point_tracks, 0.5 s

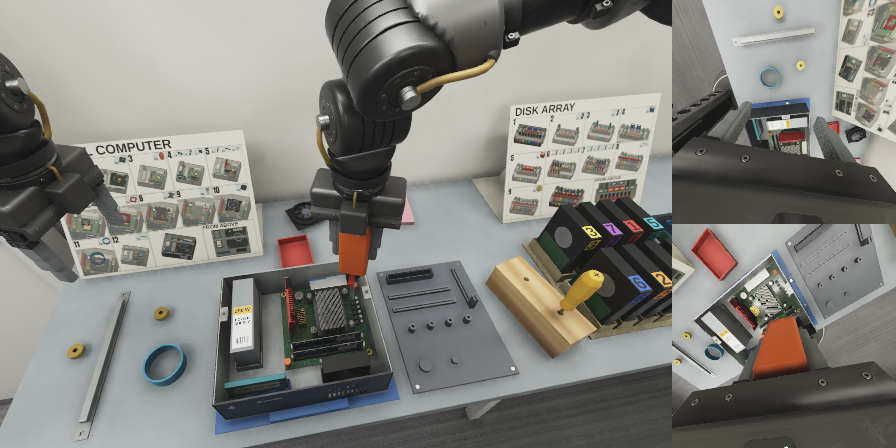R 28 34 477, 0 68 73, 98 14 -13, 42. L -330 26 443, 0 68 73, 18 -72 67, 87. Base. Head -3 47. Camera 648, 0 -68 -73
0: (358.1, 182.3, 0.389)
1: (333.1, 243.2, 0.481)
2: (375.4, 249.4, 0.473)
10: (29.4, 171.5, 0.355)
11: (115.0, 214.5, 0.479)
12: (60.5, 275.5, 0.407)
base: (0.000, 0.000, 0.000)
head: (-0.051, 0.819)

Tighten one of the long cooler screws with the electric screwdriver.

0: (301.0, 220.6, 0.415)
1: (290.2, 274.7, 0.503)
2: (324.1, 274.9, 0.503)
head: (-0.049, 0.821)
